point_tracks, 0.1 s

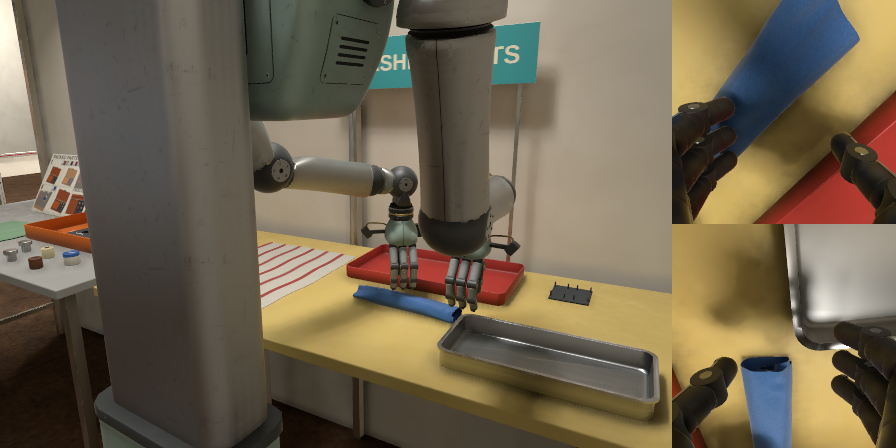R 286 149 1033, 3 97 24, -55 21 -80, 72, tips 0 -45 145, 23 44 147, 0 44 147, -23 44 146. L 158 128 1196, 2 97 24, -3 -24 97, 72, tips 0 45 145, 23 -45 147, 0 -44 147, -23 -44 147. Base. Camera 1281, -2 -97 -24
0: (471.3, 238.7, 1.004)
1: (475.8, 285.9, 1.070)
2: (461.5, 300.2, 0.996)
3: (0.000, -0.045, 0.145)
4: (0.023, 0.044, 0.147)
5: (0.000, 0.044, 0.147)
6: (-0.023, 0.044, 0.146)
10: (399.7, 227.8, 1.167)
11: (396.2, 268.7, 1.241)
12: (402.1, 281.4, 1.152)
13: (0.000, 0.045, 0.145)
14: (0.023, -0.045, 0.147)
15: (0.000, -0.044, 0.147)
16: (-0.023, -0.044, 0.147)
base: (0.000, 0.000, 0.000)

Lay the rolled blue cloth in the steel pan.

0: (463.8, 239.0, 1.021)
1: (469.0, 285.3, 1.088)
2: (453.5, 299.8, 1.012)
3: (0.000, -0.047, 0.145)
4: (0.023, 0.046, 0.146)
5: (0.000, 0.046, 0.146)
6: (-0.023, 0.046, 0.146)
10: (388.5, 227.5, 1.171)
11: (389.7, 268.3, 1.244)
12: (386.8, 281.2, 1.153)
13: (0.000, 0.047, 0.145)
14: (0.023, -0.046, 0.147)
15: (0.000, -0.046, 0.147)
16: (-0.023, -0.045, 0.147)
